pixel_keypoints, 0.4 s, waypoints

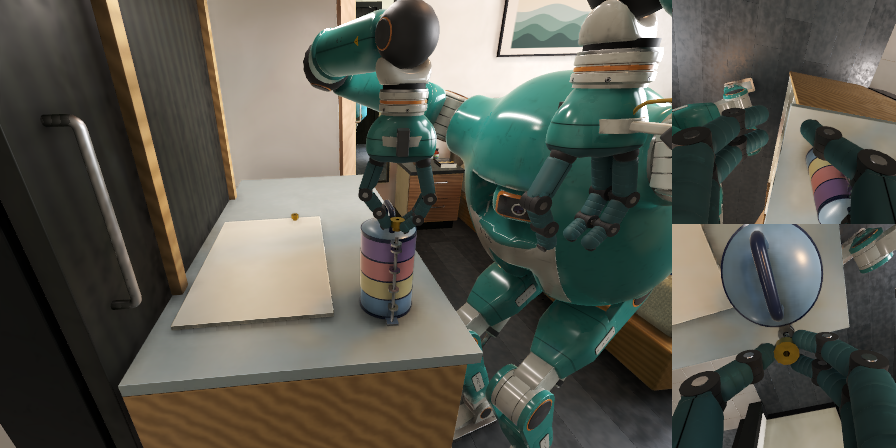R 88 -7 479, 2 91 41, 99 3 -12, 12, tips 0 -15 145, 12 15 146, -12 13 146. L 249 10 355, 3 92 40, -97 11 -20, 27, tips 0 23 146, 12 -21 147, -12 -21 147. Base. Camera 1077, -2 -91 -41

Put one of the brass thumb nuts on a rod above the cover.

R564378507552500507565501510t500508497i500493497m500494498 L760340498711517500743510497t500500499i500500500m500500500 B500500500
